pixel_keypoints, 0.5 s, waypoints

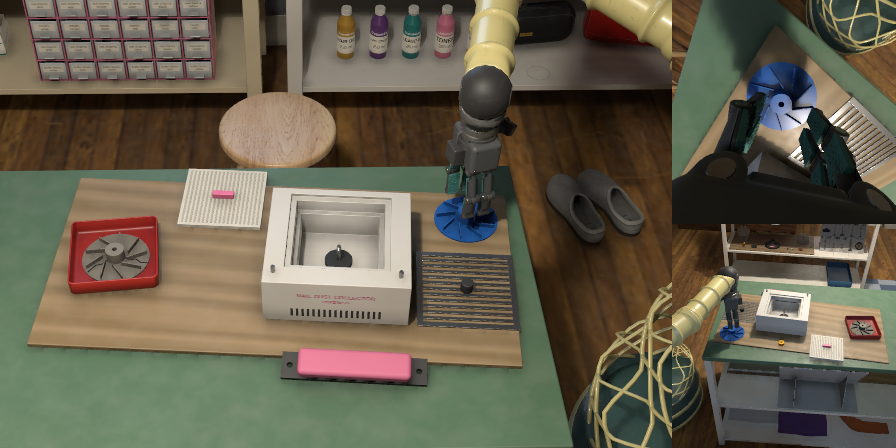R 234 -50 1835, -3 71 71, 33 67 -66, 56. Base. Camera 1332, 2 -71 -70

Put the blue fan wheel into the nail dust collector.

R638381499621437499639479499 B498500482
